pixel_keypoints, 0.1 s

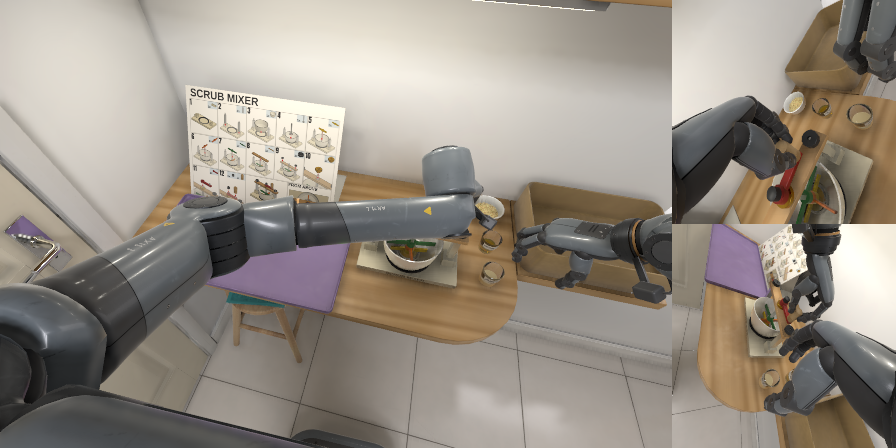R 373 79 597, 0 60 80, -65 -61 46, 62, tips 16 7 124, 27 86 125, 6 86 124, -13 40 67. L 245 -16 693, -5 56 82, -71 56 -43, 13, tips 17 -32 123, 25 -62 124, 6 -63 124, -14 -43 57. Base. Head 11 53. Camera 717, 0 -61 -79

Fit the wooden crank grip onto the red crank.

R741503503722584504683542500t500501500i500500500m500500500r500500500 L633437519609497520614489512t504469486i499513495m500518491r500500500 B500500500 E499500
